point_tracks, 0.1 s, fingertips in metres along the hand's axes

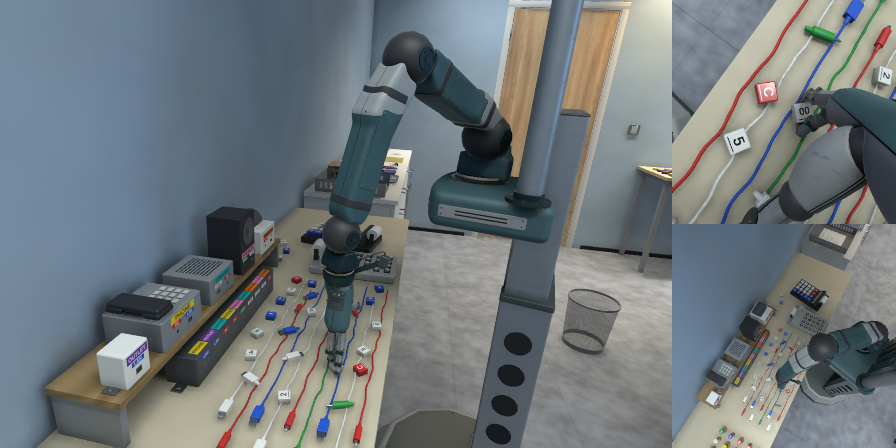R 25 233 927, 17 59 79, -31 80 -52, 96, tips 20 -13 123, 26 141 100, 4 113 124. Base. Camera 1373, 5 -95 -32
0: (337.3, 305.8, 0.832)
1: (353.8, 305.6, 0.958)
2: (338.2, 354.7, 0.897)
3 thumb: (0.020, -0.013, 0.123)
4 index: (0.026, 0.141, 0.100)
5 middle: (0.004, 0.113, 0.124)
base: (0.000, 0.000, 0.000)

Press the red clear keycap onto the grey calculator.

0: (337.1, 305.4, 0.833)
1: (370.5, 310.9, 0.938)
2: (341.8, 355.8, 0.894)
